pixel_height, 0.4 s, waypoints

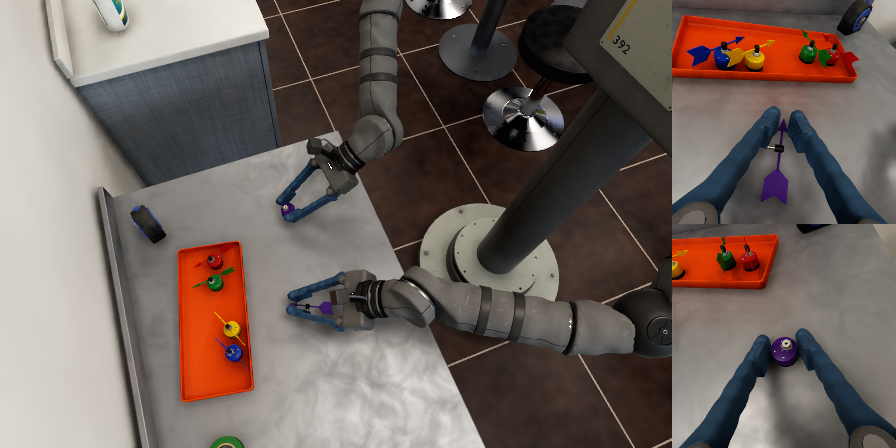R -91 859 450, -73 59 -35, -43 0 90, 28. L -65 844 235, -84 54 10, 7 -8 99, 10. Camera 884, 1 90 43, 100 -1 0

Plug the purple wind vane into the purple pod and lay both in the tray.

R288209021500501500513 L297280060537484499498
